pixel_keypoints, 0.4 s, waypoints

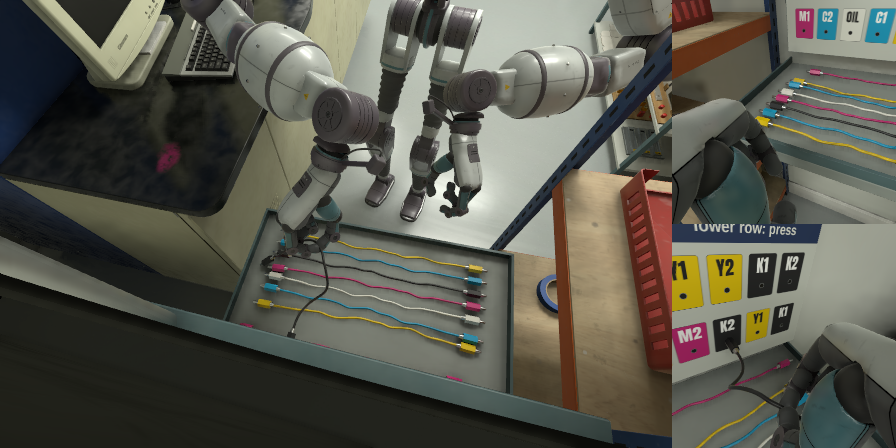R -33 48 641, 22 72 66, -91 40 -13, 0, tips 25 50 132, 28 65 134, 9 56 79. L 240 -50 792, -34 61 71, -45 -77 45, 17, tips 24 -32 133, 25 -84 135, 9 -55 93. Base. Camera 1539, -7 -46 -88

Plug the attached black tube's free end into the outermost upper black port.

R477442456492518463478522465t504524485i505477484m500500500 L629413501594459501603476501t500500500i500500500m500500500 B500500500
